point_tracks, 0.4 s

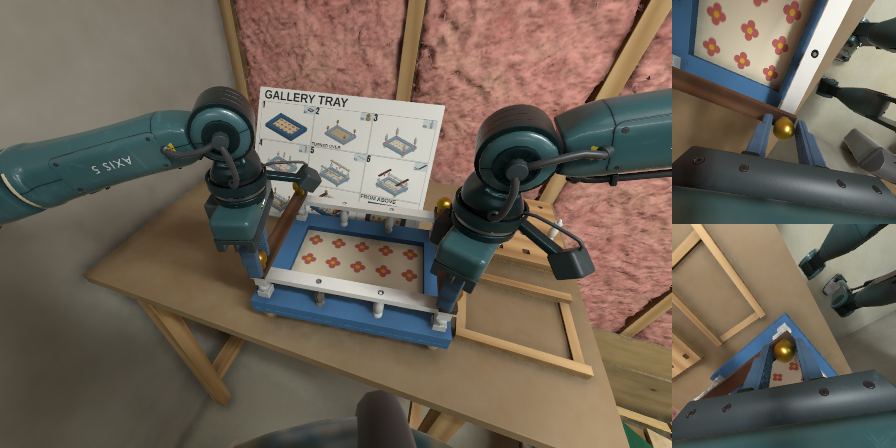R 157 91 397, 0 75 66, -64 51 -58, 33. L -117 53 444, 0 75 66, -4 66 -75, 33. Base. Head 7 41. Camera 481, 0 -75 -66
0: (480.5, 223.3, 0.318)
1: (459.3, 278.4, 0.413)
2: (443.4, 303.5, 0.382)
10: (240.7, 193.1, 0.365)
11: (253.1, 271.9, 0.425)
12: (261.5, 245.5, 0.464)
base: (0.000, 0.000, 0.000)
head: (0.128, 0.720)

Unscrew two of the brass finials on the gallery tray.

0: (480.2, 223.5, 0.318)
1: (471.0, 291.4, 0.396)
2: (431.4, 289.8, 0.398)
10: (240.8, 192.8, 0.365)
11: (240.6, 264.9, 0.434)
12: (273.7, 250.7, 0.456)
head: (0.130, 0.720)
